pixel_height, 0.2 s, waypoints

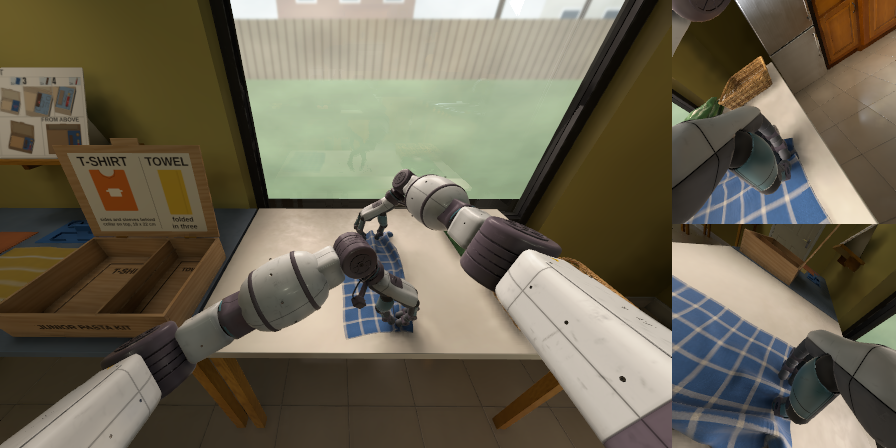R 141 562 724, 1 100 1, -100 1 5, 31, tips 21 32 153, 30 84 154, 6 84 154. L 157 564 354, 0 100 0, -100 0 -3, 2, tips 23 -53 147, 29 -73 151, 6 -79 152. Base. Head 0 35. Camera 582, 0 57 82, 100 0 0

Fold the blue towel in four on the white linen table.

R370235017500500499478t501516496i500489498m500494499 L392319016500500501502t499504503i500499502m500501501 B500500500
